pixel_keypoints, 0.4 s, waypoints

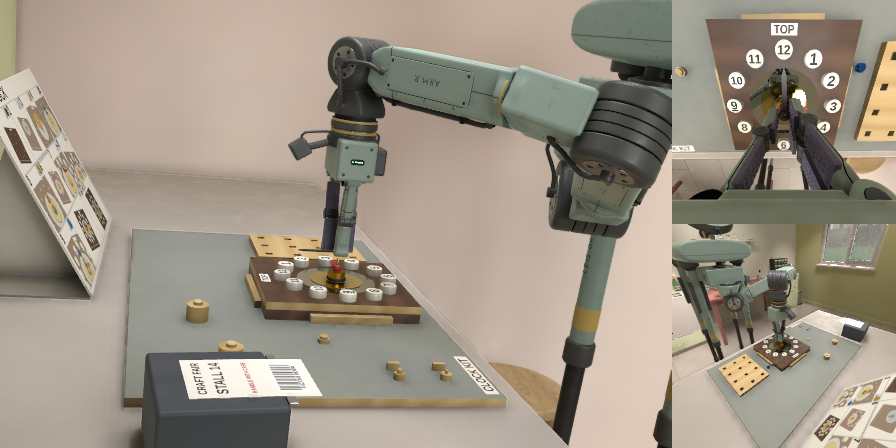R 5 25 1134, -12 96 24, -21 -26 94, 13. Base. Camera 383, 11 -97 -24

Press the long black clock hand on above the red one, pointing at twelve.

R512413502503541507500535497 B500500500
